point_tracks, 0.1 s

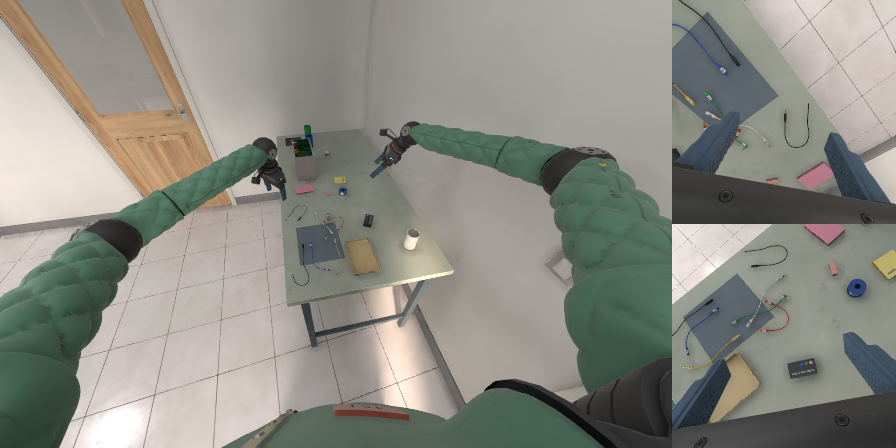R 178 -253 1009, -55 46 70, 28 -69 67, 110. L -256 -135 964, 0 62 79, -78 -49 38, 83. Camera 905, 0 -69 -72
0: (394.1, 148.5, 0.925)
1: (372.0, 174.6, 0.965)
2: (376.7, 159.6, 1.053)
10: (269.1, 169.2, 0.870)
11: (267.5, 186.5, 0.984)
12: (283.8, 197.0, 0.944)

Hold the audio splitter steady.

0: (394.0, 148.3, 0.925)
1: (371.9, 174.5, 0.965)
2: (376.6, 159.5, 1.052)
10: (275.7, 164.4, 0.881)
11: (277.1, 178.9, 1.004)
12: (285.6, 193.5, 0.955)
